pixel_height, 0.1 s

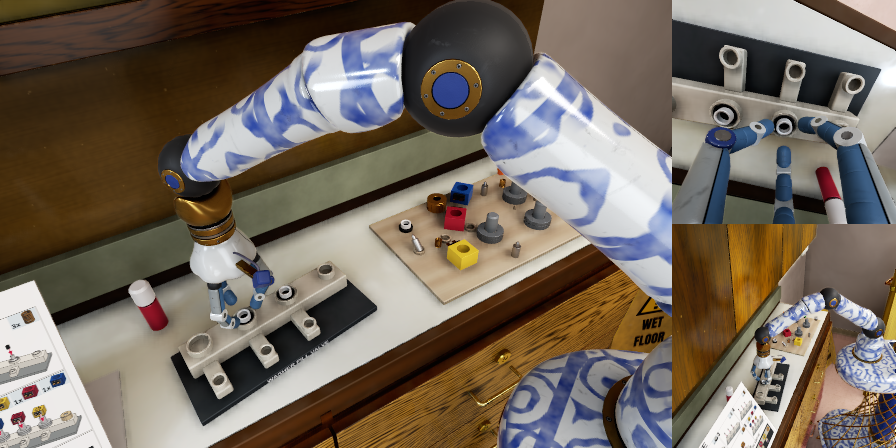R -196 484 427, -1 100 0, -95 -1 -30, 34, tips 0 -22 147, 23 14 148, -22 13 148. Base. Camera 562, -6 62 78, 100 9 0

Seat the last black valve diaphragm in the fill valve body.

R245293094500501500499t500497500i498499499m501499499 B500500500
